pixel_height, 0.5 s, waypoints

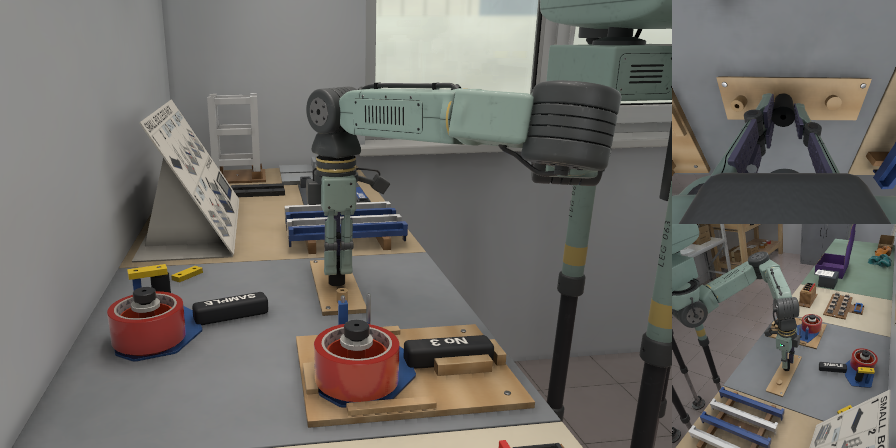R -1 351 925, 0 100 0, -13 0 99, 25. Base. Camera 406, 0 30 95, 100 1 0

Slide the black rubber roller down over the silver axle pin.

R342231118500500500491 B500500500
